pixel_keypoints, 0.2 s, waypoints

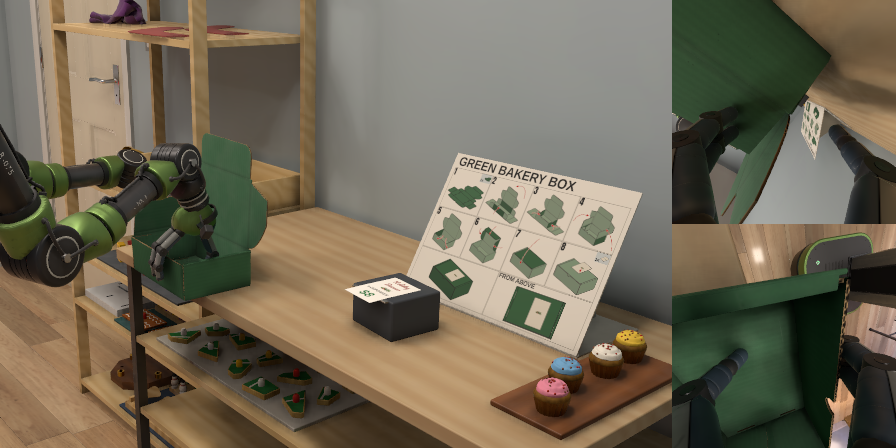R -314 99 1713, -28 94 20, -79 -11 -60, 80, tips 0 -49 145, 12 48 147, -12 48 147. L -320 -19 1903, 57 39 -72, 64 34 69, 100, tips 0 59 146, 12 -58 147, -12 -58 146. Base. Camera 614, 1 -96 -28

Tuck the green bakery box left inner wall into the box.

R361501504369589504318577498t500484499i500500500m500500500 L341457501384501500341471499t500500500i500500501m500500500 B500500500
